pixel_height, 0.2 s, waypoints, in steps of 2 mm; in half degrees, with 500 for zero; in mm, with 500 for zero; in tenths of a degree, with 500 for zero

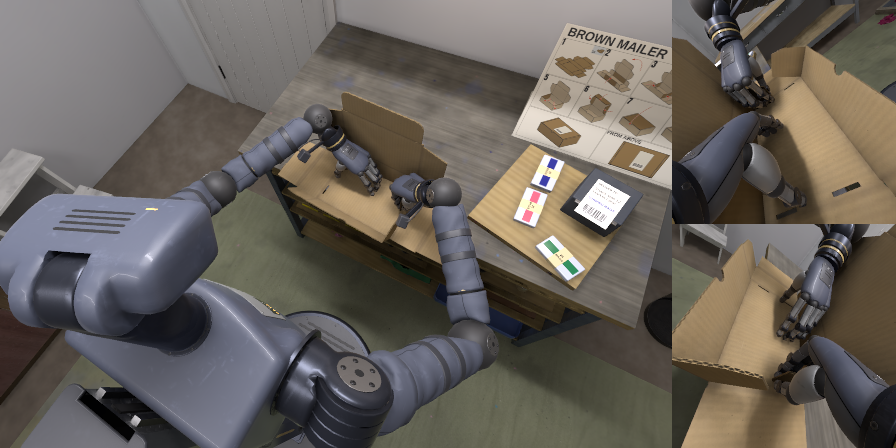R 86 901 473, 2 100 4, -62 -2 79, 0, tips 14 37 124, 21 49 125, 4 52 123, -13 53 121, -26 53 109. L -41 907 555, 1 100 -6, -85 4 53, 96, tips 13 12 122, 21 -106 124, 3 -107 125, -12 -107 121, -28 -105 102. Base. Camera 1722, -10 90 42, 99 11 0

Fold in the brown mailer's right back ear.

R402209398496500502500t502517494i499492497m500499500r500498500l498499500 L354185402499499502492t501496501i500500500m501507502r500499500l500499499 B500500500
